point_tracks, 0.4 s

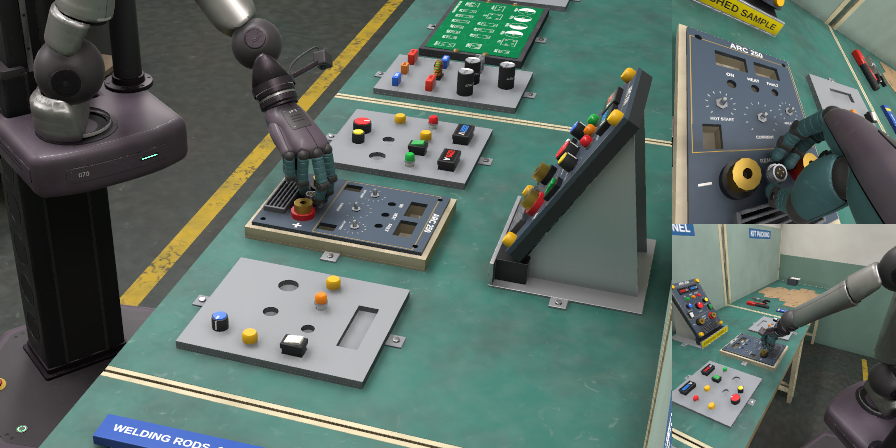R -37 -49 1698, 2 89 46, 57 36 -73, 22, tips 15 29 124, 24 65 125, 6 66 125, -10 41 64, -21 39 56. Base. Camera 870, 0 -86 -51
0: (308.0, 117.0, 1.643)
1: (302.8, 186.2, 1.713)
2: (318.2, 195.6, 1.683)
3: (0.015, 0.029, 0.124)
4: (0.024, 0.065, 0.125)
5: (0.006, 0.066, 0.125)
6: (-0.010, 0.041, 0.064)
7: (-0.021, 0.039, 0.056)
base: (0.000, 0.000, 0.000)

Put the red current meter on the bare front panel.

0: (308.5, 109.4, 1.638)
1: (301.7, 178.1, 1.711)
2: (320.3, 189.4, 1.674)
3: (0.015, 0.022, 0.125)
4: (0.024, 0.071, 0.125)
5: (0.007, 0.072, 0.125)
6: (-0.010, 0.040, 0.066)
7: (-0.020, 0.039, 0.058)
